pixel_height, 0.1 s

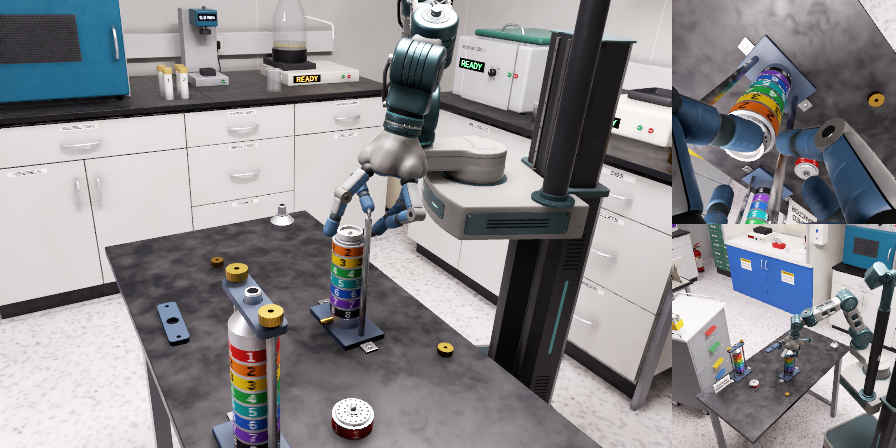R 80 377 818, -18 98 -9, 50 1 -87, 47, tips 0 -33 128, 3 0 153, 0 33 127, -87 0 157. Base. Camera 573, 2 42 91, 100 -4 0

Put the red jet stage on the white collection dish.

R393243184500500499500t500500500i500500500m500500500r501500500 B500500500
